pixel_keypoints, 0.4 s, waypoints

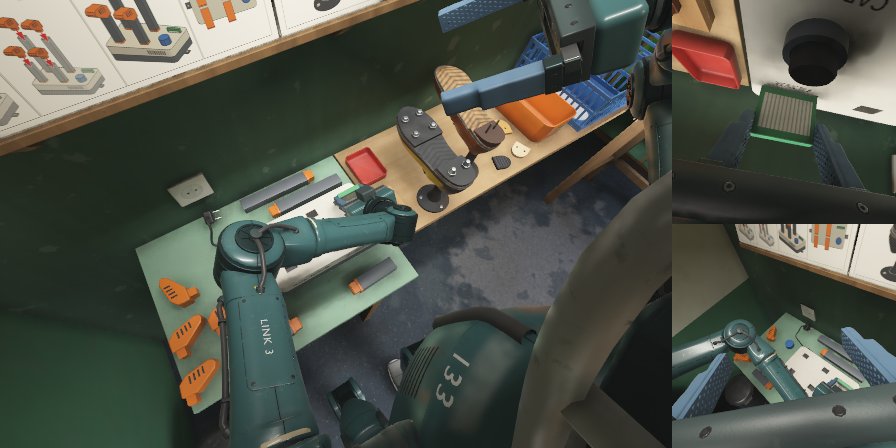R 111 -158 301, -86 13 49, 13 -88 46, 110. L 35 -71 789, -41 -34 84, -86 46 -23, 59. Base. Camera 797, 2 -43 -90

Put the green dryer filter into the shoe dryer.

R781156500 L538481512502467512525450508 B500500500
